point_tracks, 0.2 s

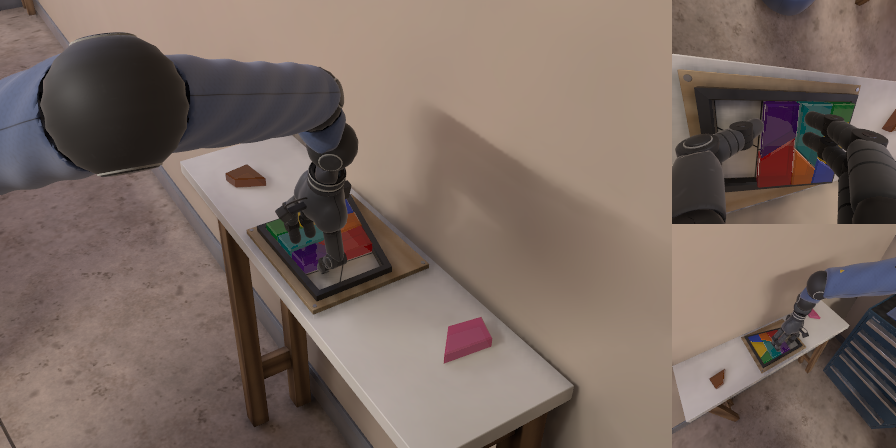R -40 41 1285, -13 60 79, -50 -73 47, 53, tips 0 -39 176, 15 37 178, -15 37 178. Base. Camera 820, -3 -82 -58
0: (320.2, 204.0, 1.190)
1: (322.6, 261.6, 1.268)
2: (302.4, 231.0, 1.302)
3: (0.000, -0.039, 0.176)
4: (0.015, 0.037, 0.178)
5: (-0.015, 0.037, 0.178)
base: (0.000, 0.000, 0.000)

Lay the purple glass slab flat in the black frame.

0: (318.3, 196.4, 1.183)
1: (322.9, 255.1, 1.260)
2: (301.4, 224.2, 1.296)
3: (0.000, -0.040, 0.176)
4: (0.015, 0.039, 0.178)
5: (-0.015, 0.039, 0.178)
